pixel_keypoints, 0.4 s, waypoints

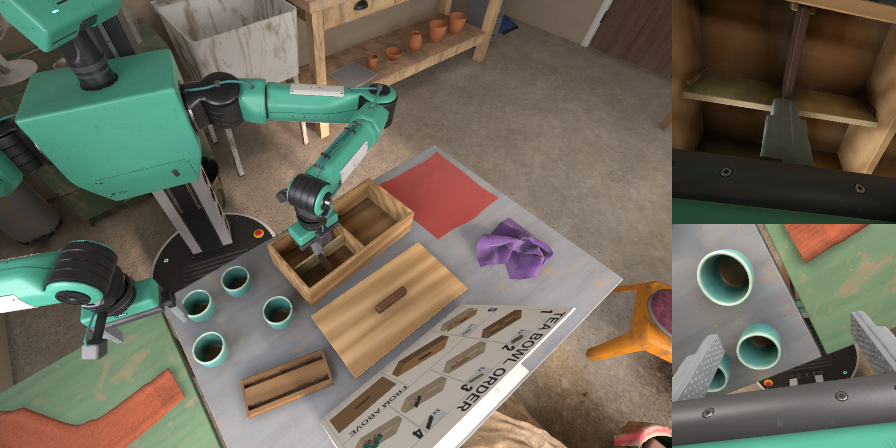R -354 194 654, 3 60 80, -94 28 -18, 110. L -48 63 869, 3 60 80, 76 -54 37, 0. Base. Camera 800, -3 -60 -80

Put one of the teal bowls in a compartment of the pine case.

R282609499 L468484436481520452466540436 B500500500
